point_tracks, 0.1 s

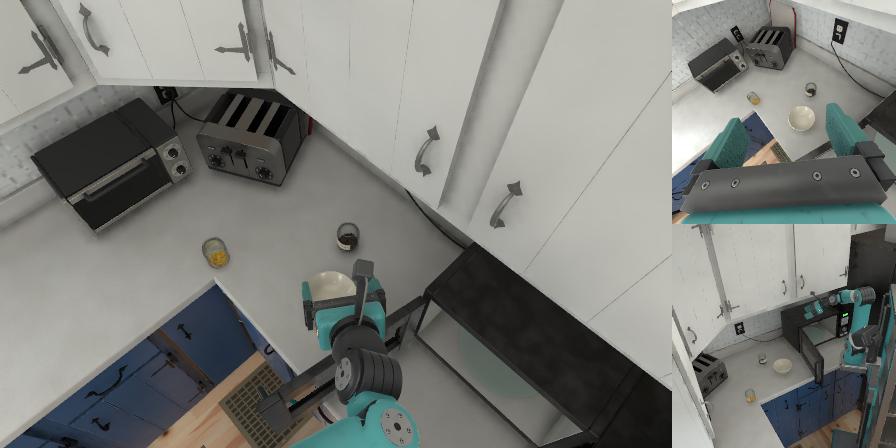R 5 106 724, -19 -46 87, 98 -13 14, 94. Camera 1205, -2 -54 -84
0: (355.1, 341.1, 0.620)
1: (302.9, 294.9, 0.716)
2: (372.8, 283.9, 0.732)

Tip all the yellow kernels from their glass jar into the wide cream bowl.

0: (354.0, 321.2, 0.672)
1: (301.9, 291.1, 0.770)
2: (363.2, 265.0, 0.781)
